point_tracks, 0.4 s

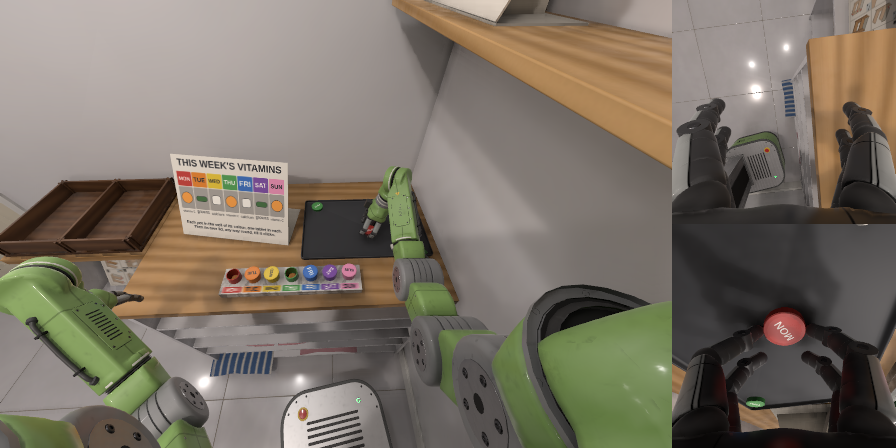R 120 13 874, -27 58 77, -23 74 -64, 47, tips 18 -30 146, 18 32 146, -18 29 146, -18 -29 146. L -560 254 558, -28 60 75, 10 -76 65, 126, tips 18 74 147, 18 -74 147, -18 -74 147, -18 74 147. Base. Camera 697, 0 -65 -76
0: (378.6, 206.9, 0.782)
1: (366.9, 220.2, 0.895)
2: (364.4, 232.9, 0.853)
3: (0.018, -0.030, 0.146)
4: (0.018, 0.032, 0.146)
5: (-0.018, 0.029, 0.146)
6: (-0.018, -0.029, 0.146)
10: (83.3, 309.7, 0.469)
11: (130.6, 296.5, 0.606)
12: (86.3, 358.5, 0.511)
13: (0.018, 0.074, 0.147)
14: (0.018, -0.074, 0.147)
15: (-0.018, -0.074, 0.147)
16: (-0.018, 0.074, 0.147)
base: (0.000, 0.000, 0.000)

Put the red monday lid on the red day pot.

0: (378.9, 206.4, 0.780)
1: (366.7, 221.5, 0.888)
2: (365.0, 230.6, 0.858)
3: (0.018, -0.016, 0.143)
4: (0.018, 0.012, 0.142)
5: (-0.018, 0.011, 0.142)
6: (-0.018, -0.012, 0.142)
10: (83.5, 309.3, 0.469)
11: (130.7, 296.3, 0.606)
12: (86.5, 358.2, 0.511)
